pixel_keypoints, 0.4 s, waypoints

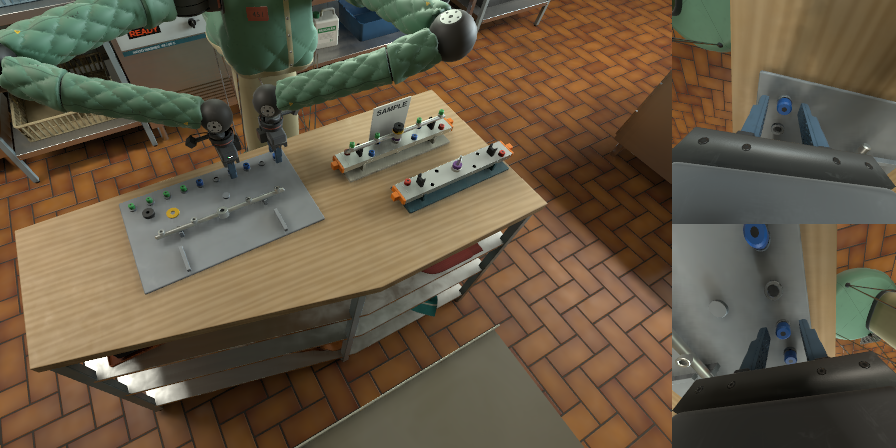R -327 -170 1180, -4 55 83, -47 -75 47, 42. L -195 -226 1224, -5 54 84, 47 75 -46, 42. Base. Camera 938, 5 -55 -84

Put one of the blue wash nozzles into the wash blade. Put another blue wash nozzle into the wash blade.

R386375500396420508393414492 L435352501440397508438391493 B500500500
